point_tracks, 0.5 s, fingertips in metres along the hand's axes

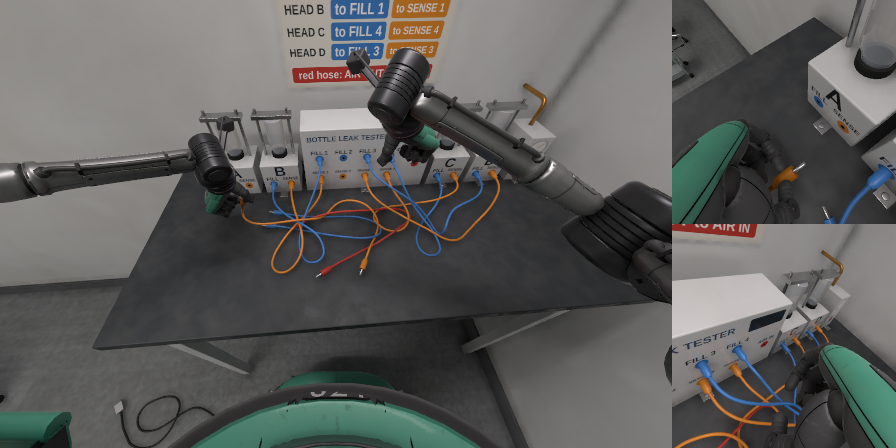R 126 -138 495, -14 43 89, 83 -44 35, 14, tips 18 27 106, 17 67 108, 6 44 74, -10 40 66, -22 39 59. L -237 -53 602, 37 32 87, 93 -10 -36, 2, tips 18 -35 106, 19 -57 107, 6 -45 62, -10 -44 55, -22 -42 51. Base. Head 0 47. Camera 1349, 0 -63 -78
0: (419.9, 110.1, 0.388)
1: (387.9, 161.5, 0.489)
2: (399.6, 156.0, 0.501)
3 thumb: (0.018, 0.027, 0.106)
4 index: (0.017, 0.067, 0.108)
5 middle: (0.006, 0.044, 0.074)
6 ring: (-0.010, 0.040, 0.066)
7 little: (-0.022, 0.039, 0.059)
10: (204.6, 180.6, 0.497)
11: (247.5, 202.0, 0.599)
12: (240.9, 203.1, 0.606)
13 thumb: (0.018, -0.035, 0.106)
14 index: (0.019, -0.057, 0.107)
15 middle: (0.006, -0.045, 0.062)
16 ring: (-0.010, -0.044, 0.055)
17 little: (-0.022, -0.042, 0.051)
base: (0.000, 0.000, 0.000)
head: (0.001, 0.821)

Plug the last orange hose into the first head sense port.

0: (419.8, 110.3, 0.389)
1: (387.8, 161.7, 0.490)
2: (399.6, 156.1, 0.502)
3 thumb: (0.017, 0.026, 0.107)
6 ring: (-0.010, 0.040, 0.065)
7 little: (-0.021, 0.039, 0.059)
10: (210.2, 188.4, 0.540)
11: (247.4, 204.0, 0.648)
12: (241.4, 206.0, 0.653)
13 thumb: (0.021, -0.056, 0.093)
14 index: (0.023, -0.037, 0.092)
16 ring: (-0.010, -0.043, 0.056)
